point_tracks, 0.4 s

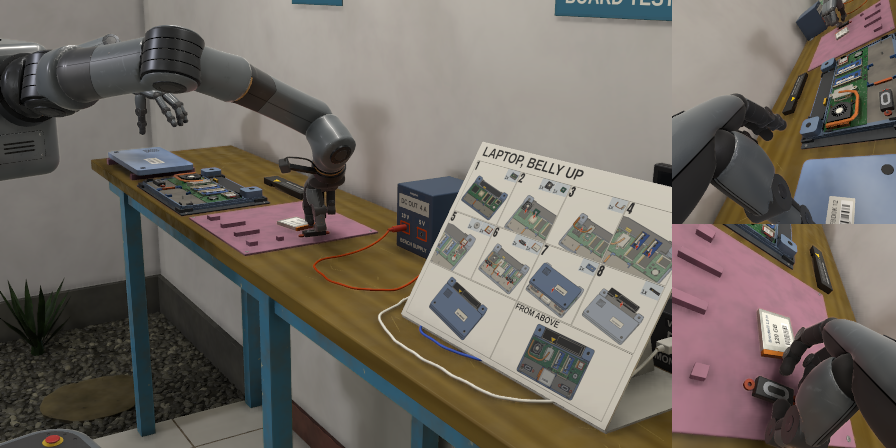R -39 8 1708, 1 96 28, -16 -27 95, 14, tips 17 25 108, 26 67 109, 6 44 75, -13 40 66. L -467 -260 2255, 24 96 16, -87 14 48, 96, tips 17 13 122, 29 -106 123, 6 -107 125, -18 -107 121. Base. Camera 490, 0 -96 -27
0: (314.7, 168.6, 1.675)
1: (316.9, 229.6, 1.692)
2: (314.6, 224.9, 1.724)
3: (0.017, 0.025, 0.108)
4: (0.026, 0.067, 0.109)
5: (0.006, 0.044, 0.075)
6: (-0.013, 0.040, 0.066)
10: (145.6, 80.0, 2.235)
11: (141.7, 128.9, 2.283)
12: (175.3, 120.3, 2.227)
13: (0.017, 0.013, 0.122)
14: (0.029, -0.106, 0.123)
15: (0.006, -0.107, 0.125)
16: (-0.018, -0.107, 0.121)
base: (0.000, 0.000, 0.000)

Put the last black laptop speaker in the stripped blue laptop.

0: (314.4, 172.8, 1.678)
1: (316.7, 233.6, 1.695)
2: (314.4, 228.9, 1.727)
4: (0.025, 0.067, 0.109)
5: (0.006, 0.044, 0.074)
6: (-0.013, 0.041, 0.066)
10: (145.5, 79.9, 2.235)
11: (141.6, 128.8, 2.282)
12: (175.3, 120.2, 2.227)
